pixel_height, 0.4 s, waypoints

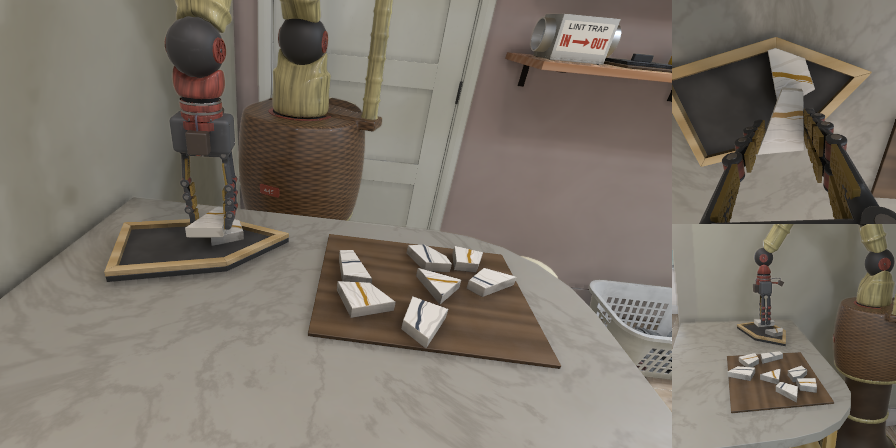R -200 338 627, 1 100 1, 100 -1 5, 49. Base. Camera 432, 4 48 88, 100 -9 0

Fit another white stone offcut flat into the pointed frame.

R176210083500476500494 B500500500
